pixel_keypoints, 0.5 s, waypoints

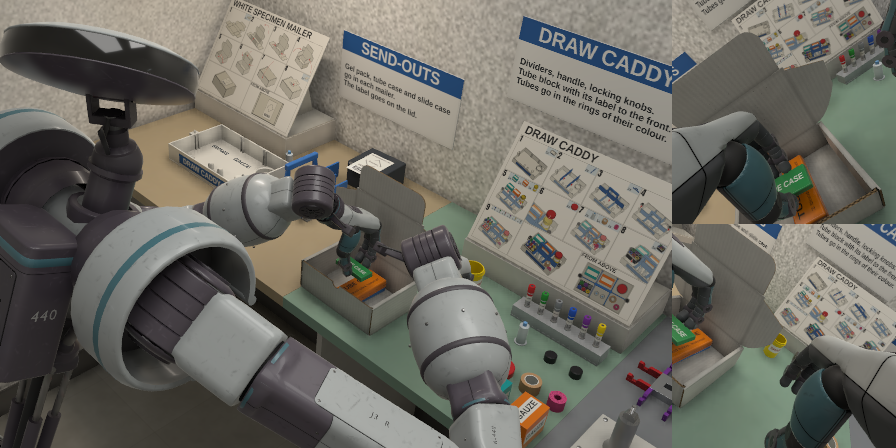R 203 163 1511, -3 79 61, 59 -48 65, 64, tips 21 16 153, 30 100 155, 5 100 155. L 45 85 1675, -5 81 58, -72 38 -58, 29, tips 21 -31 153, 29 -80 155, 6 -82 154. Base. Camera 1963, 7 -83 -56

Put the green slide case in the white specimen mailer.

R609553500t500500500i500500500m500500500 L524512516515583518526573513t503485496i500509497m500505498 B500500500
